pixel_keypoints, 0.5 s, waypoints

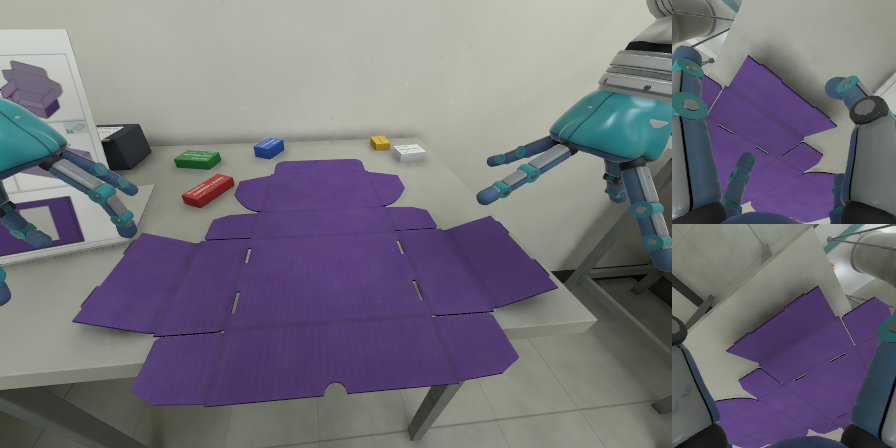R 249 -15 303, -15 80 58, -96 2 -28, 126, tips 0 -105 99, 103 0 102, 0 103 101, -103 0 102. L -271 8 273, 16 78 61, -99 11 11, 90, tips 0 53 125, 83 0 118, 0 -50 124, -83 0 118. Base. Head -6 38. Camera 272, 0 -79 -62

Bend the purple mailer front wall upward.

R791318482751482485660487481t500500500i502500497m500502497r498500497 L142336511195517519311500497t500518498i487500505m500480499r513500505
